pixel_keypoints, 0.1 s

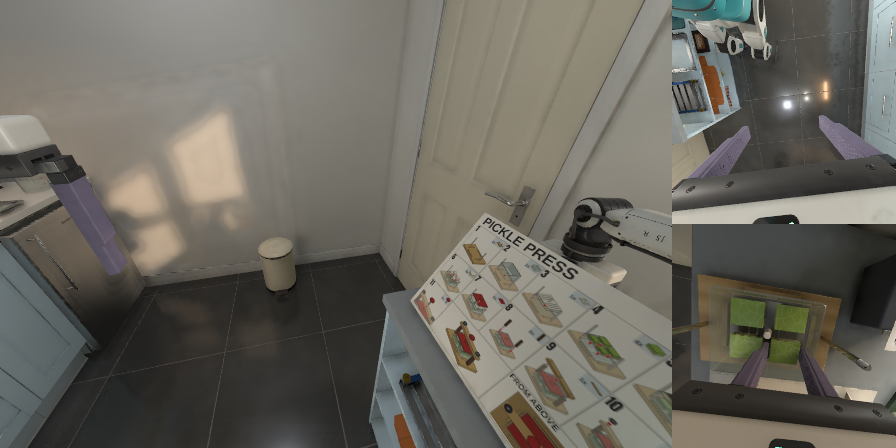R 515 211 564, 2 89 45, 28 43 -86, 56. L -345 56 277, 0 86 51, -97 13 -22, 128. Base. Camera 522, 0 -86 -51

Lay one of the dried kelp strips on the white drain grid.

R732567502695611499728646498 L136423500 B500500500
